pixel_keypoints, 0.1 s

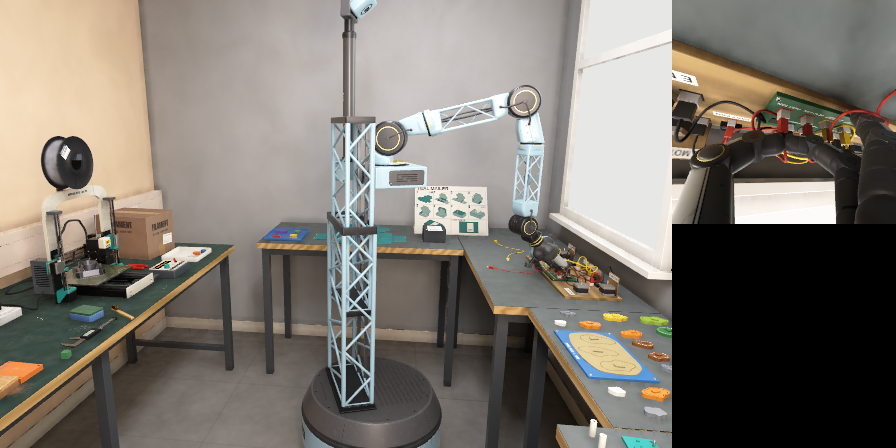R 913 184 1872, 68 64 34, -28 -20 94, 0, tips 0 -10 156, 30 95 176, 0 9 158, -30 95 176. Base. Camera 635, 0 -98 -21

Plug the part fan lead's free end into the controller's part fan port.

R706537499723566499720564499t500497502i500516491m500500501r500518489 B500500500
